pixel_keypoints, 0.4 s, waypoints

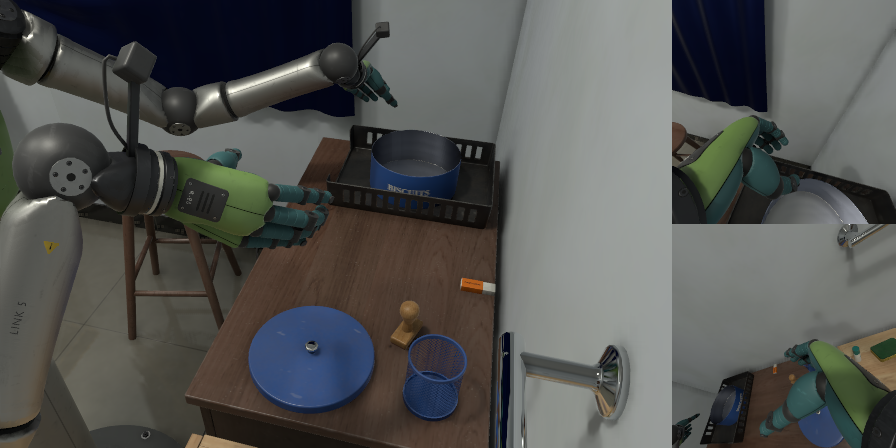R -65 -50 612, 34 -20 92, 86 47 -21, 96, tips 15 -12 123, 21 106 124, 4 106 125, -13 107 122, -28 104 102. L 116 -287 1236, 65 46 60, 26 61 -75, 47, tips 15 -16 124, 21 -78 125, 4 -78 125, -12 -79 122, -27 -81 109. Camera 1548, 1 -78 -63

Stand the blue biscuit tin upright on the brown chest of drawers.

R383456500 L519273511557331515549316506t500490500i500509500m500508500r500509500l500508500
